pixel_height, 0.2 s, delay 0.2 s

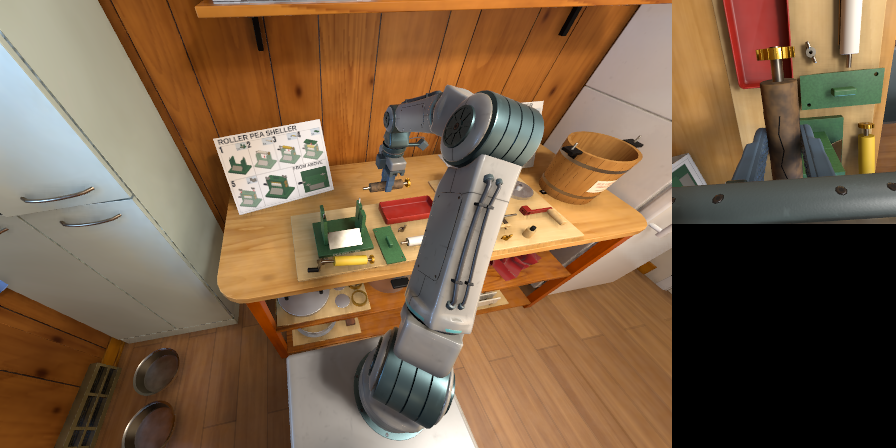R 170 518 643, -1 100 0, 20 0 -98, 31. Base. Camera 722, 0 74 67, 100 0 0

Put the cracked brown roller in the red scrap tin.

R406187156500500500469 B500500500
